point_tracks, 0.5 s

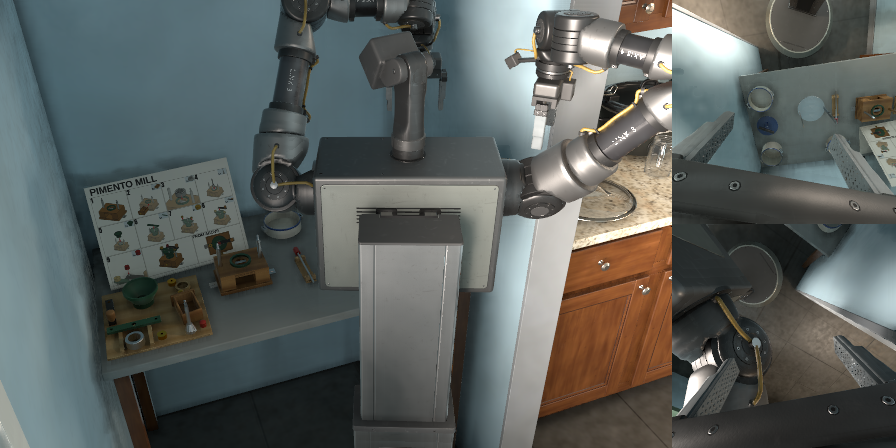R 425 -191 1360, 3 84 55, 44 -50 75, 110. L 188 -285 1585, 3 83 55, -100 1 4, 110. Base. Camera 1201, -3 -83 -55
0: (551.3, 73.7, 1.294)
1: (535.7, 143.1, 1.312)
2: (548.6, 117.7, 1.409)
10: (415.9, 54.7, 1.519)
11: (386.7, 104.1, 1.587)
12: (441.4, 103.3, 1.582)
base: (0.000, 0.000, 0.000)

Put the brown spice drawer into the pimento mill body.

0: (551.3, 73.7, 1.295)
1: (535.7, 143.1, 1.312)
2: (548.6, 117.7, 1.409)
10: (380.0, 74.5, 1.549)
11: (357.3, 128.5, 1.587)
12: (400.9, 115.3, 1.644)
